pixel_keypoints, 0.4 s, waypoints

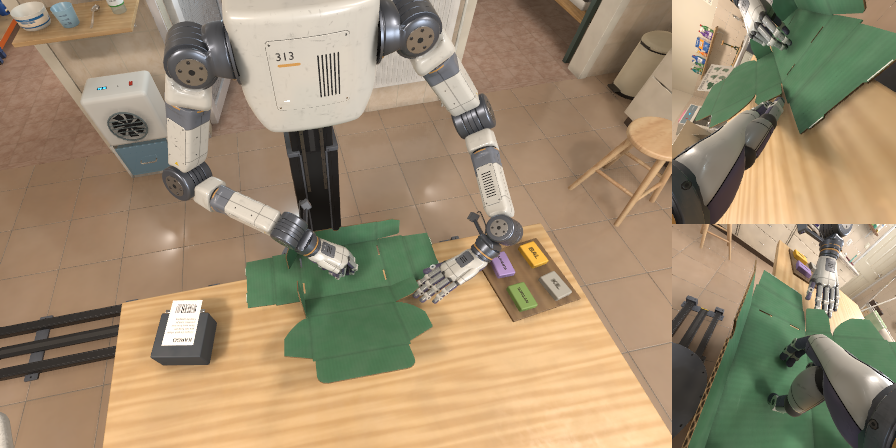R -1 124 1062, 3 56 83, 99 10 -11, 54, tips 15 14 124, 24 85 125, 6 81 125, -10 40 65, -21 39 58. L 311 179 1033, 1 80 60, 97 -16 20, 29, tips 55 -104 74, 26 -143 98, 4 -154 102, -18 -145 97, -39 -123 85. Base. Camera 1762, -4 -56 -82

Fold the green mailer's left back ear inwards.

R496534509483564509512568509t500497500i500498500m500502501r500500500l499500499 L608522484614569485593574489t500500501i500499499m500500500r500500500
